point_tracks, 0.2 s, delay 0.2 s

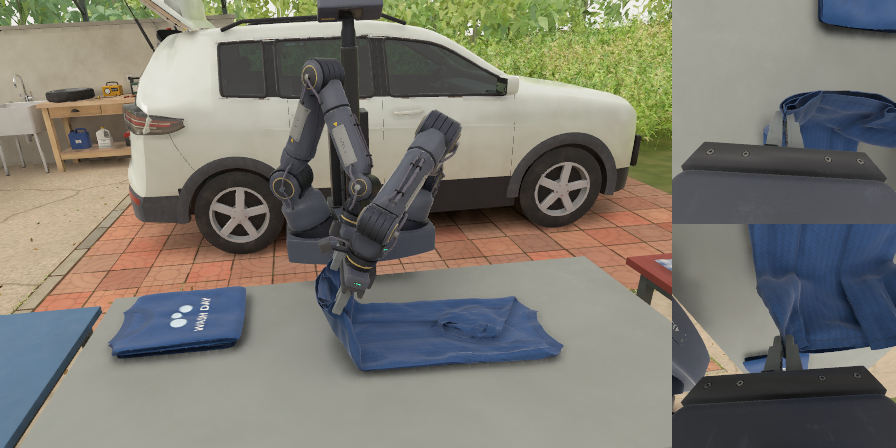R -3 108 1276, -35 90 25, 9 30 -95, 4. L 4 187 1081, -36 84 41, -3 -45 89, 4. Base. Camera 747, -5 -93 -38
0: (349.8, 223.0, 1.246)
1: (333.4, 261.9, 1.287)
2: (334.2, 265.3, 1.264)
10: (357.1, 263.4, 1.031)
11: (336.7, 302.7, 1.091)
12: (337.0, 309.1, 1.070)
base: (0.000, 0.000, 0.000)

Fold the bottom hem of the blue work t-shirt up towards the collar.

0: (349.7, 222.9, 1.246)
1: (333.3, 262.1, 1.285)
2: (334.0, 265.0, 1.266)
10: (356.8, 263.2, 1.031)
11: (336.5, 303.1, 1.090)
12: (336.7, 308.4, 1.072)
base: (0.003, 0.096, 0.000)
